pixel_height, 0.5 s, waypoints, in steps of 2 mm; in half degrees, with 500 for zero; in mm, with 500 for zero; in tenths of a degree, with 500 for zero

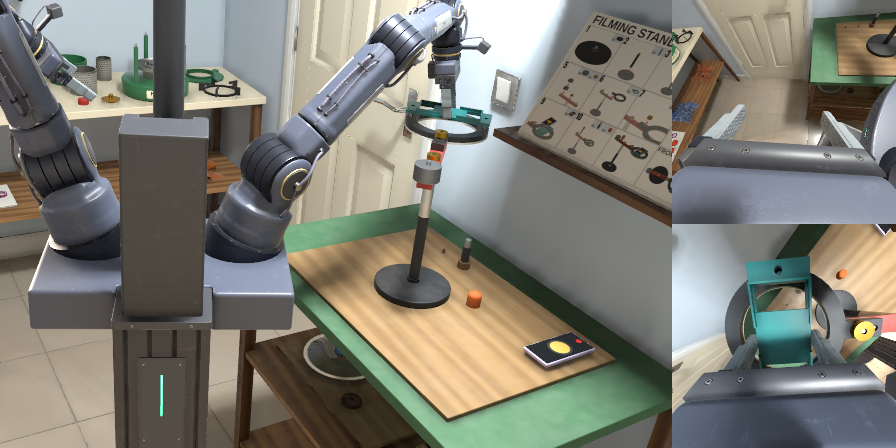R 328 549 1804, 20 98 -5, -25 0 -97, 77. L -503 524 1653, 54 64 54, 57 20 -80, 110. Base. Camera 1717, 4 44 90, 99 -10 0

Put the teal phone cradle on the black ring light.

R447111579500500500490 L078080597500500500500 B500500500
